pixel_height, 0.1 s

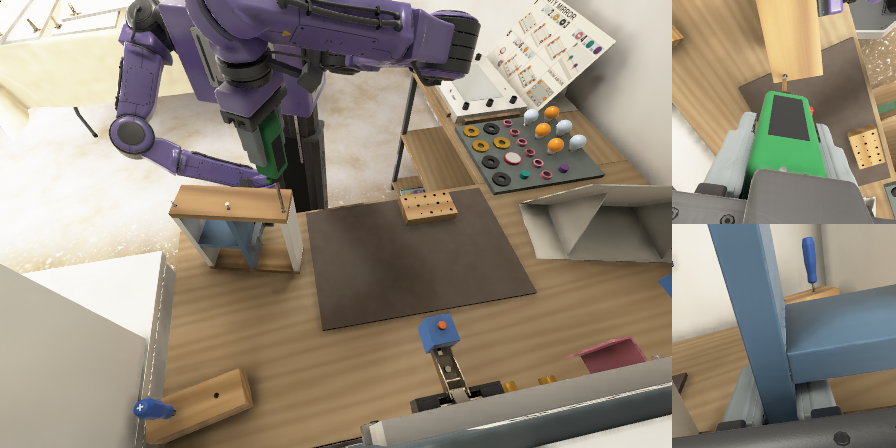R -235 698 411, -8 0 -100, -100 0 8, 20. L -120 362 399, 0 100 -2, 43 2 90, 46. Base. Camera 799, -1 83 56, 100 2 0

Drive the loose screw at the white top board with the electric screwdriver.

R247244101500499500480 L268152426502501500490
